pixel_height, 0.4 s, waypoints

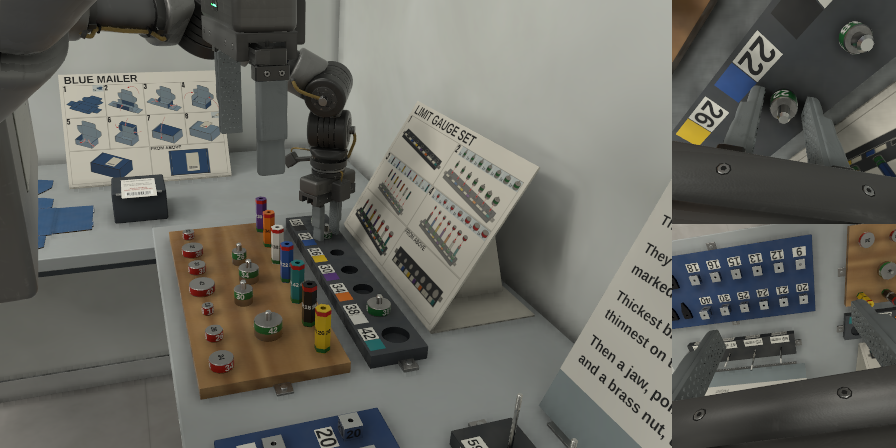R -69 154 513, 0 100 0, -40 0 92, 110. L -3 522 1119, 0 100 0, 67 1 74, 34. Base. Camera 540, 1 41 91, 100 -3 0

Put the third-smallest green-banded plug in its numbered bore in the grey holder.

R248136386 L324210061 B500500500
